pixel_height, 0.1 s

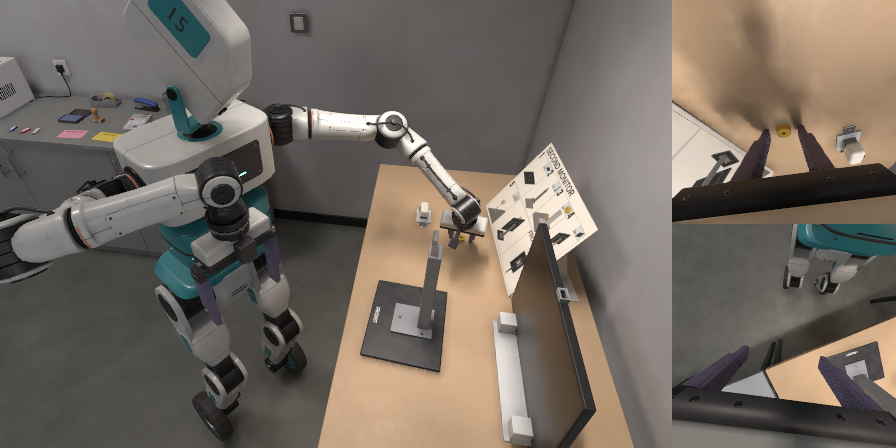R -185 626 538, 0 100 0, 68 0 73, 128. L 383 945 1044, 20 84 51, -93 0 36, 50. Base. Camera 965, -2 65 76, 100 2 0

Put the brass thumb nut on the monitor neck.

L460235020500500500460 B500500500
